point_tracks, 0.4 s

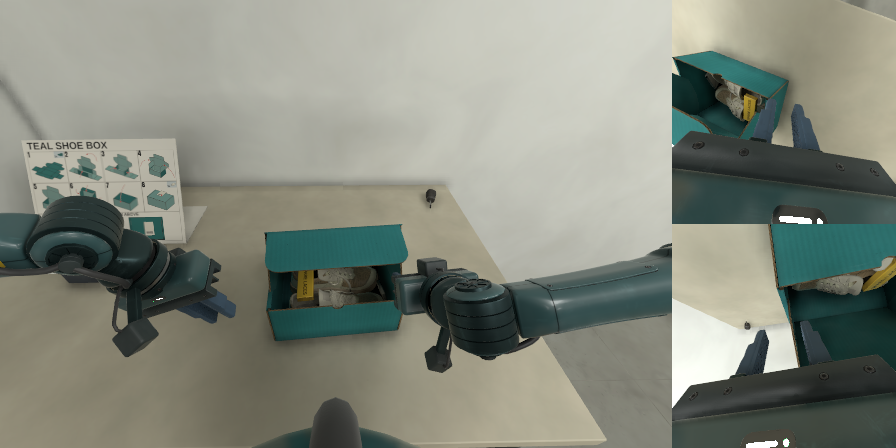R 137 96 491, -6 0 100, -99 10 -6, 44. L -179 135 420, 33 59 73, -93 32 17, 22. Base. Head 0 39. Camera 562, 0 -78 -63
0: (440.7, 293.5, 0.372)
1: (428.4, 274.4, 0.493)
2: (393.6, 278.5, 0.489)
10: (154.1, 275.4, 0.332)
11: (206.5, 314.4, 0.423)
12: (230.0, 307.1, 0.416)
base: (0.000, 0.000, 0.000)
head: (-0.001, 0.679)

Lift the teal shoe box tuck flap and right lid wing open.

0: (434.1, 296.3, 0.377)
1: (423.3, 276.0, 0.499)
2: (388.8, 278.1, 0.495)
10: (153.6, 279.5, 0.324)
11: (206.8, 318.4, 0.415)
12: (230.9, 311.1, 0.409)
